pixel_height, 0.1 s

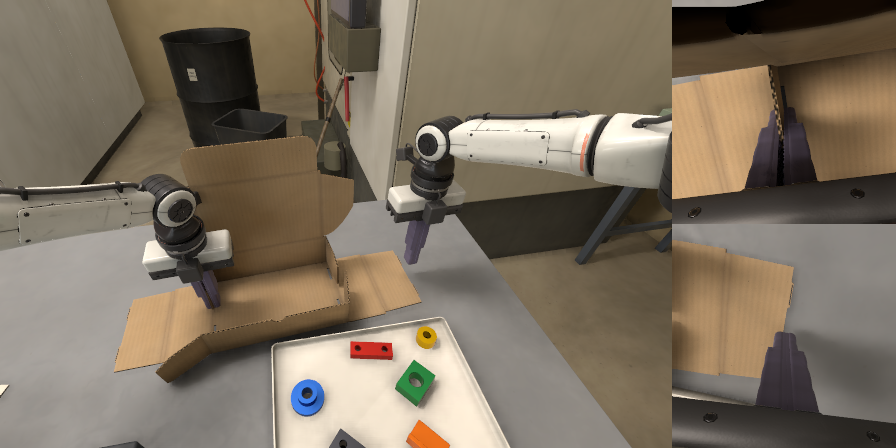R 156 476 467, -3 100 -1, 96 3 26, 0. L -243 519 390, -2 100 9, 97 0 25, 2. Base. Head -10 40. Camera 535, 0 64 77, 100 0 0

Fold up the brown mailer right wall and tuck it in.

R415259043502500497500 L213302005499501500498 B500500500 E500500
